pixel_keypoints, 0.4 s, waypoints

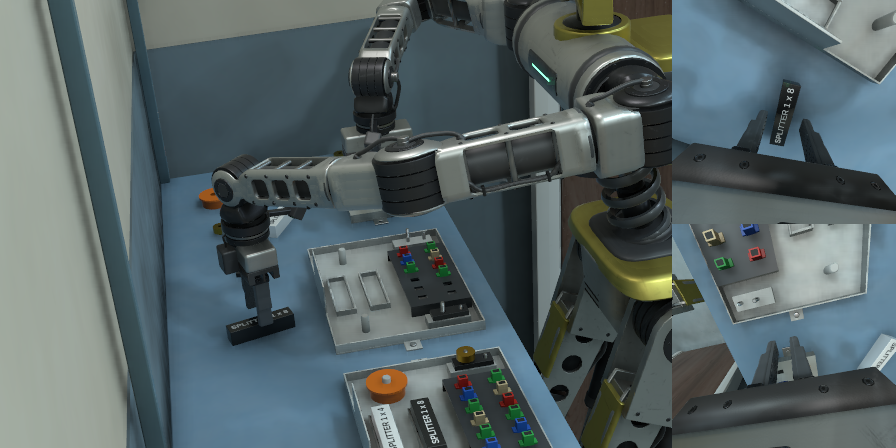R 76 -49 1872, 10 89 45, -98 16 -10, 18. L -114 124 1652, 10 88 46, 38 39 -84, 46. Base. Camera 897, -10 -88 -46

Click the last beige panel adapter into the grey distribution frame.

R519354542534446542513452542 L412519500 B500500500
